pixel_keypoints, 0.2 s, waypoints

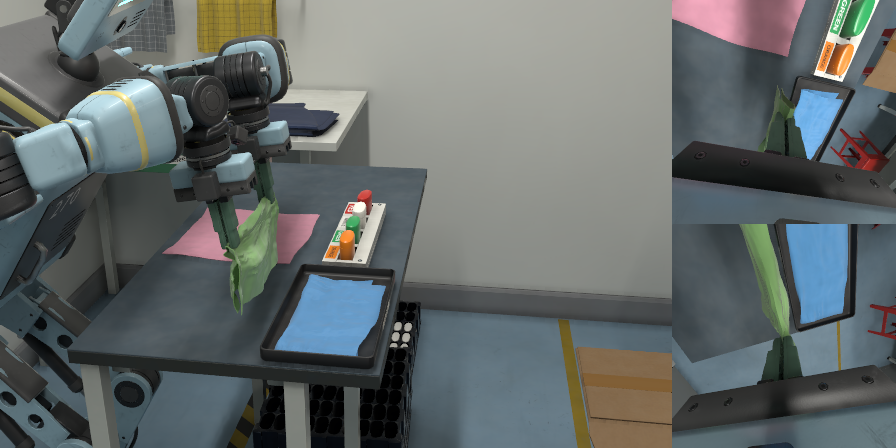R -156 22 1200, 19 92 35, 97 -11 -23, 2. L -118 -46 1382, 17 92 35, 97 -10 -22, 2. Base. Camera 642, -2 -93 -38

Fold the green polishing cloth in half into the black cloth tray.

R376407499391523498402521499 L417356500437457500428459499 B500500500
